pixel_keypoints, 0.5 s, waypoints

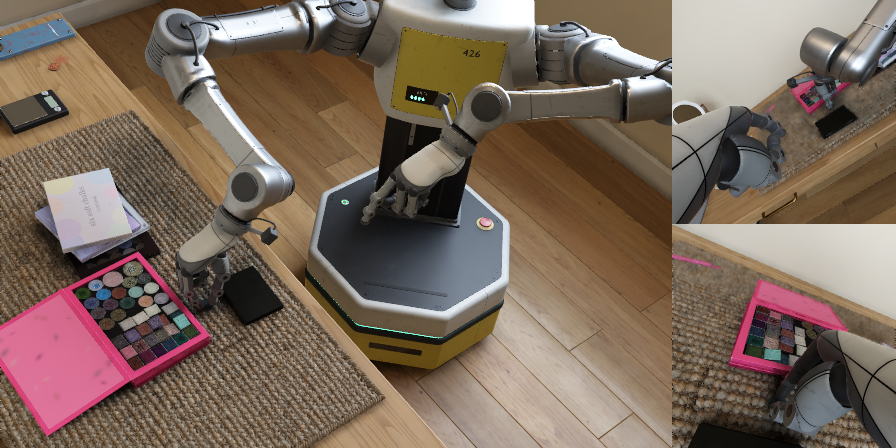R -229 134 1639, 1 80 60, -93 23 -29, 0, tips 17 41 134, 17 64 135, 7 48 78, -11 44 68. L 111 -18 1587, -21 74 64, 76 -29 58, 0, tips 27 -85 102, 31 -119 131, 6 -44 71, -10 -41 63. Camera 1319, 8 -68 -73

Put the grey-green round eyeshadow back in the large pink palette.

R364529497377606498363611497t500503499i500496499m500499498r500501498 L582401500t500500500i500500500m500500499r500500500
